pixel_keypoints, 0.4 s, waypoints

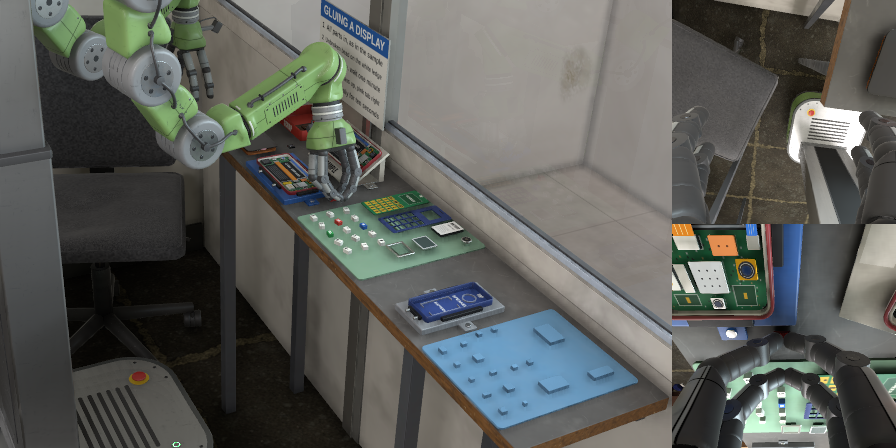R 3 -59 2006, 12 97 21, 87 -21 45, 0, tips 18 -8 146, 18 8 146, -18 5 146, -18 -5 146. L -340 -322 2319, -5 87 49, 57 43 -70, 126, tips 18 74 147, 18 -74 147, -18 -74 147, -18 74 147. Base. Camera 961, 5 -87 -49

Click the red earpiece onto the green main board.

R493357497496447497505445497t500508496i500489495m500490496r500510495 B500500500
